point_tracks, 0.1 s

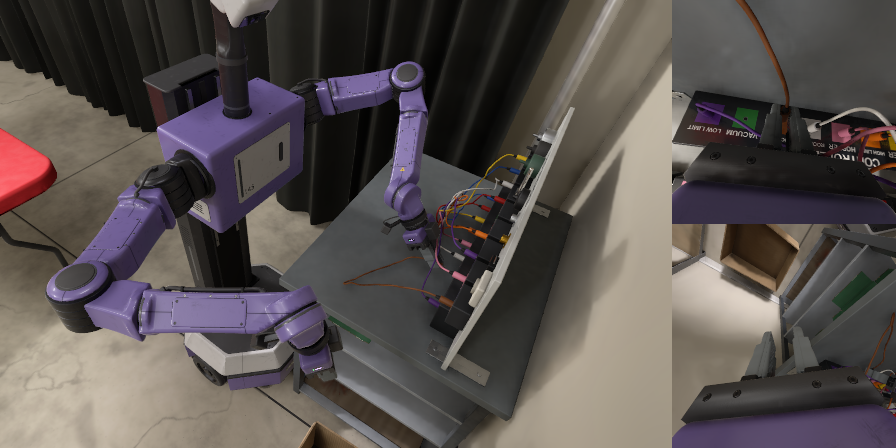R -17 269 774, 21 64 74, -19 -72 67, 27. L 266 99 1087, 48 81 34, 53 -58 62, 13. Base. Camera 1674, 8 -69 -72
0: (309.9, 337.5, 0.685)
1: (328.1, 376.6, 0.758)
2: (323.7, 352.8, 0.790)
10: (416.3, 223.8, 1.046)
11: (437.2, 256.3, 1.097)
12: (432.5, 264.0, 1.077)
base: (0.000, 0.000, 0.000)

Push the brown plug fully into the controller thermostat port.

0: (309.6, 337.4, 0.685)
1: (328.0, 376.6, 0.758)
2: (323.6, 352.8, 0.790)
10: (420.8, 225.5, 1.041)
11: (439.8, 258.7, 1.093)
12: (436.0, 265.1, 1.077)
